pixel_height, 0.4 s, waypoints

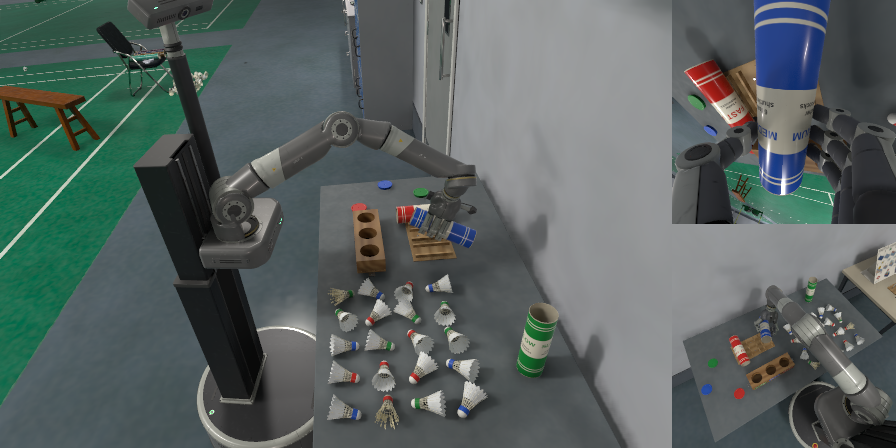R 260 979 1297, -20 90 39, -39 29 -87, 64, tips 0 -45 176, 30 43 178, 0 42 178, -30 42 178. Base. Camera 1133, -6 59 80, 100 9 0

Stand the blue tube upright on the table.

R445218182533533525485t500512498i500493499m500493499r500493499 B500500500
